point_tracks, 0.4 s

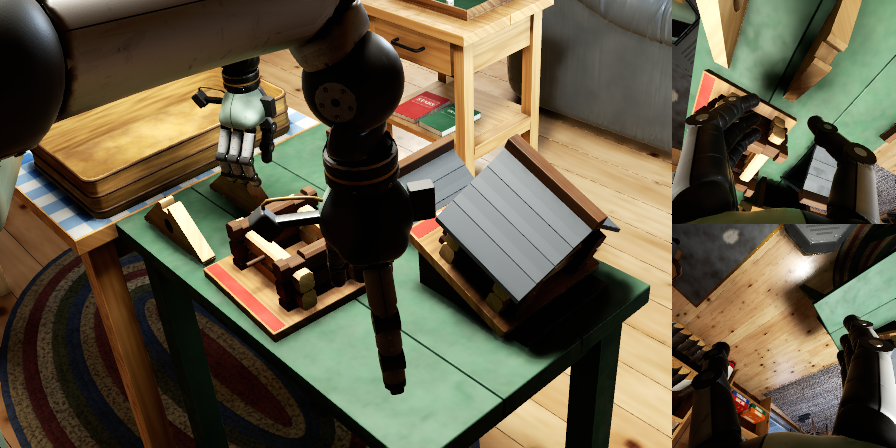R 36 83 790, 10 82 57, -16 -55 82, 126, tips 0 -75 145, 23 74 147, 0 74 147, -23 74 147. L -137 -100 1488, 9 83 56, 44 -53 72, 56, tips 0 37 145, 23 -36 147, 0 -36 147, -23 -35 147. Base. Camera 1680, -10 -82 -57
0: (364.3, 205.1, 0.721)
1: (392.6, 371.6, 0.730)
2: (360.1, 267.5, 0.849)
3: (0.000, -0.075, 0.145)
4: (0.023, 0.074, 0.147)
5: (0.000, 0.074, 0.147)
6: (-0.023, 0.074, 0.147)
10: (244.0, 99.9, 1.422)
11: (265.4, 153.4, 1.515)
12: (242.8, 175.0, 1.461)
13: (0.000, 0.037, 0.145)
14: (0.023, -0.036, 0.147)
15: (0.000, -0.036, 0.147)
16: (-0.023, -0.035, 0.147)
base: (0.000, 0.000, 0.000)

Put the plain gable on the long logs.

0: (364.1, 205.1, 0.721)
1: (392.4, 371.6, 0.730)
2: (359.9, 267.4, 0.849)
10: (229.3, 94.5, 1.475)
11: (256.1, 147.4, 1.564)
12: (223.4, 165.5, 1.521)
13: (0.000, 0.038, 0.145)
16: (-0.023, -0.036, 0.147)
